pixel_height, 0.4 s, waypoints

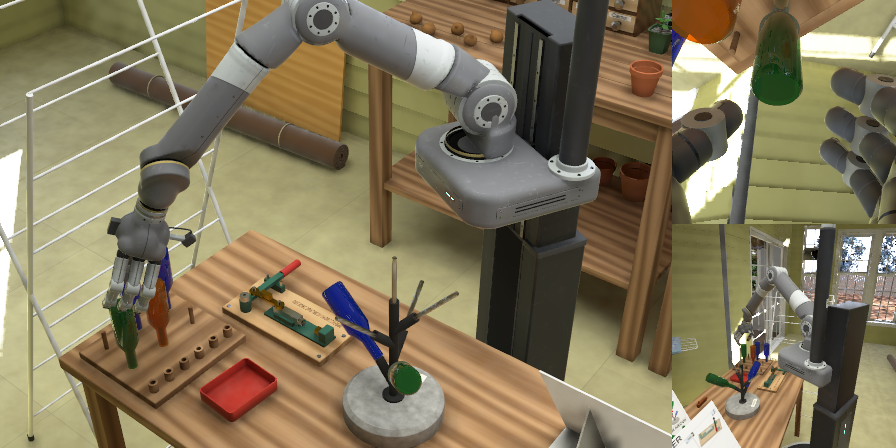R -449 1160 1445, -40 91 -9, 22 0 -98, 62, tips 0 -43 176, 30 41 178, 0 42 178, -30 42 178. Base. Camera 1388, -2 58 82, 100 3 0

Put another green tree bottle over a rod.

R117286226498502501501t500500500i500499500m500500500 B500500500
